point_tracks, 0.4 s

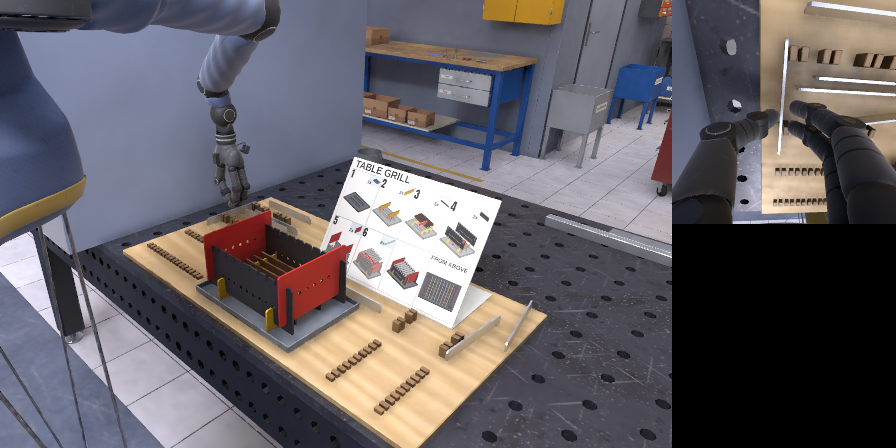R -325 -80 1635, 2 92 39, 74 25 -62, 12, tips 0 -18 177, 15 16 178, -15 16 178. Base. Camera 725, 2 -90 -44
0: (227.2, 160.0, 1.588)
1: (227.8, 196.1, 1.645)
2: (234.1, 198.4, 1.625)
3: (0.000, -0.018, 0.177)
4: (0.015, 0.016, 0.178)
5: (-0.015, 0.016, 0.178)
base: (0.000, 0.000, 0.000)

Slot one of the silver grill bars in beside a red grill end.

0: (227.7, 162.3, 1.591)
1: (228.4, 198.1, 1.649)
2: (234.8, 200.4, 1.629)
3: (0.000, -0.019, 0.176)
5: (-0.015, 0.017, 0.178)
